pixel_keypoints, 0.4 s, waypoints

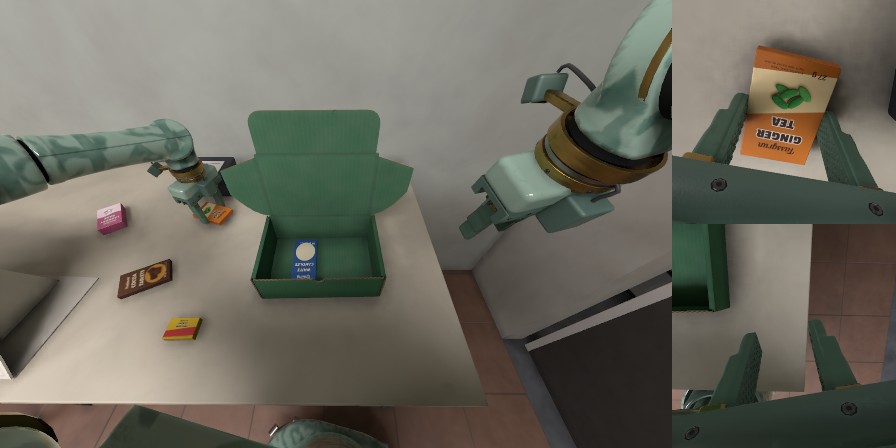R 201 1 299, -1 44 90, 97 -21 11, 40. L -345 -35 625, 0 67 75, 33 -70 63, 57. Base. Head 12 48. Camera 466, 0 -67 -74

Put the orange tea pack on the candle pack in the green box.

R733409498 L350410455380455459363480465
